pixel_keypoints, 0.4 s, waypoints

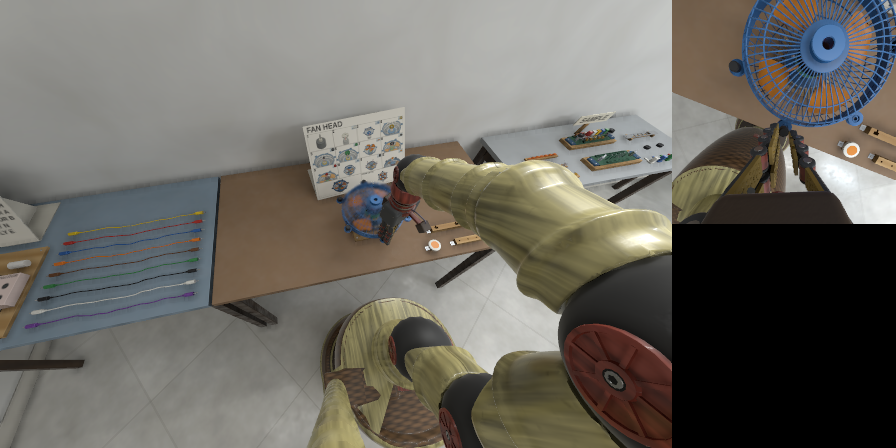R 166 36 716, 0 51 86, 80 -52 31, 15. Base. Camera 792, 0 -52 -86

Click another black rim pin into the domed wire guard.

R558487514548519515552515509
